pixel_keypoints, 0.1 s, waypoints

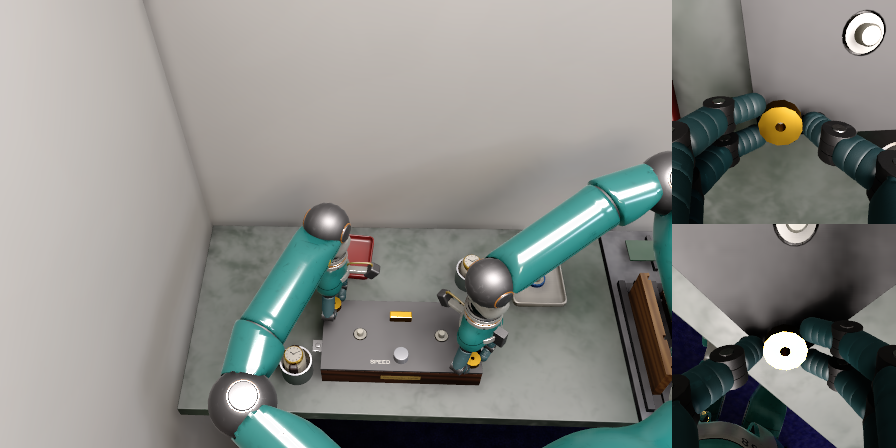R 233 229 1189, 5 62 79, 67 -61 44, 22, tips 0 -21 146, 12 18 146, -12 18 147. L -4 145 1266, 4 61 79, -16 79 -59, 21, tips 0 20 145, 12 -20 147, -12 -19 147. Base. Camera 1963, -4 -61 -79

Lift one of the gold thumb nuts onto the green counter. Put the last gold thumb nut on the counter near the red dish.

R643646500628710501640687499t500500499i500496501m500501500 L494562500496626504498608496t500495498i500505498m500505498 B500500500
